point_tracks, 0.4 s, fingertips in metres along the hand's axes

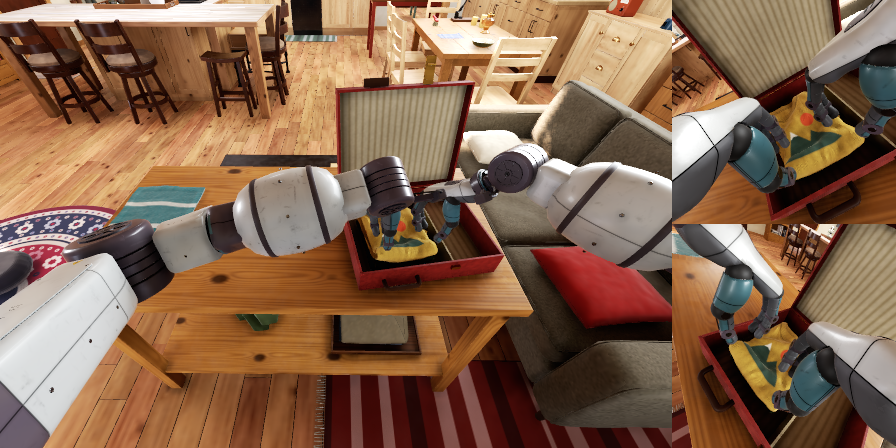R 243 16 741, -8 80 60, -61 -51 60, 34, tips 21 31 153, 30 85 154, 6 85 154. L 123 31 727, 13 77 63, 11 62 -78, 35, tips 21 -30 153, 30 -86 154, 6 -86 154. Base. Head 0 45. Camera 1449, 0 -71 -71
0: (443.1, 189.0, 0.670)
1: (437.5, 234.9, 0.725)
2: (420.6, 223.8, 0.758)
3 thumb: (0.021, 0.031, 0.153)
4 index: (0.030, 0.085, 0.154)
5 middle: (0.006, 0.085, 0.154)
10: (382.3, 196.0, 0.651)
11: (386.3, 242.4, 0.705)
12: (381.0, 228.1, 0.748)
13 thumb: (0.021, -0.030, 0.153)
14 index: (0.030, -0.086, 0.154)
15 middle: (0.006, -0.086, 0.154)
base: (0.000, 0.000, 0.000)
head: (-0.002, 0.785)

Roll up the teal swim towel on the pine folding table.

0: (442.8, 187.9, 0.670)
1: (437.7, 234.3, 0.723)
2: (420.5, 223.3, 0.757)
3 thumb: (0.021, 0.030, 0.153)
4 index: (0.030, 0.086, 0.155)
10: (382.2, 195.2, 0.652)
11: (386.2, 242.0, 0.705)
12: (380.9, 227.8, 0.748)
